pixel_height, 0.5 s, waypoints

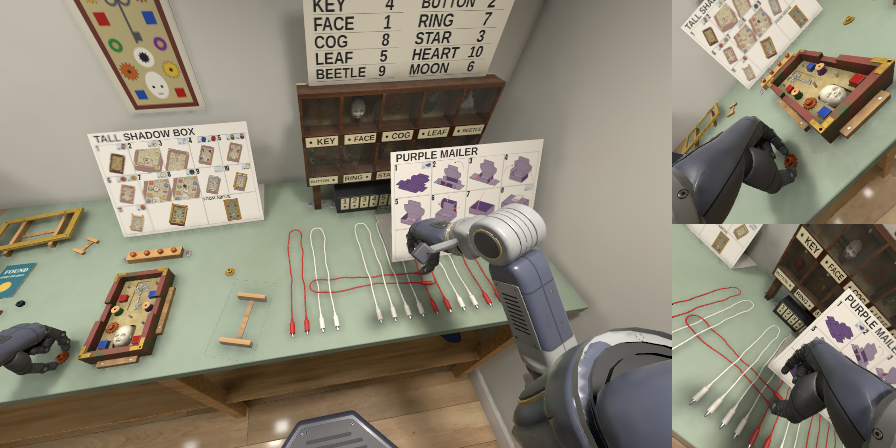R 181 475 334, 0 100 0, -31 0 95, 24, tips 15 19 124, 15 74 125, 7 43 74, -10 40 66, -21 39 59. L -599 604 172, 0 100 2, -6 2 -100, 10, tips 15 -29 125, 15 -65 125, 7 -43 74, -10 -40 66, -21 -39 60. Base. Camera 619, 0 73 68, 100 0 0

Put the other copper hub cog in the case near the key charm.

R417258144500500500501t500500500i500499500m500500500r500500500l500500500 L057355014499500500493t500495500i500504500m500500500r500500500l500500500
